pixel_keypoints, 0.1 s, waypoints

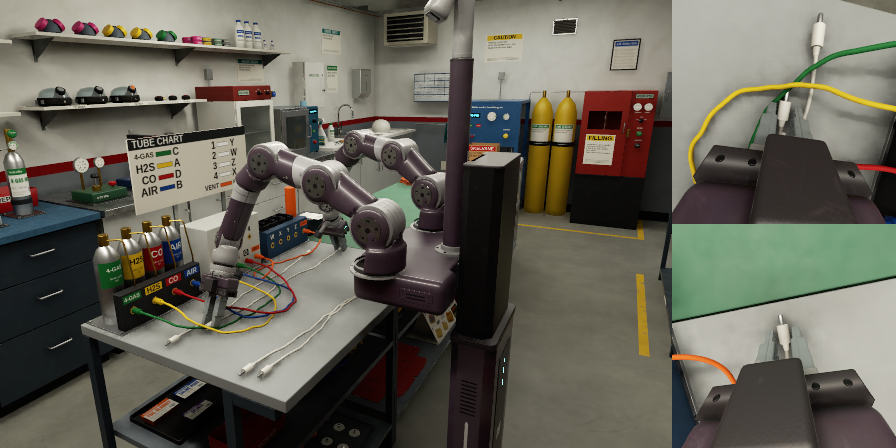R 17 88 1872, 23 77 60, 86 13 -49, 23. L -336 262 1297, -19 98 -10, -86 -12 49, 23. Base. Camera 623, -2 -96 -28

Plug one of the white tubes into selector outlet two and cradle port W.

R496498500501532497505533503 L385578500373641496379644504 B500500500
